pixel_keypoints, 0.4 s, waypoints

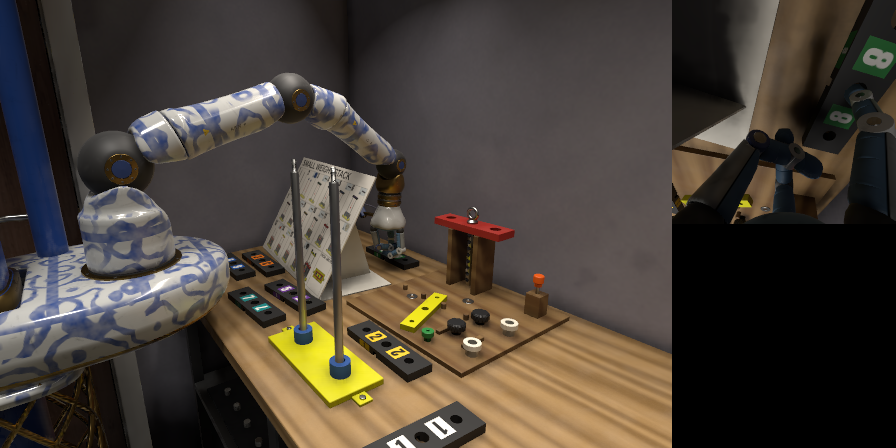R 131 96 1117, -2 97 23, 97 -4 25, 59, tips 0 30 99, 67 41 148, 4 -2 117. Base. Camera 431, -3 -96 -28

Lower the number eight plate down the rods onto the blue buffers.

R556491465539561461565561460t500499503i493498502m507496488 B500500500
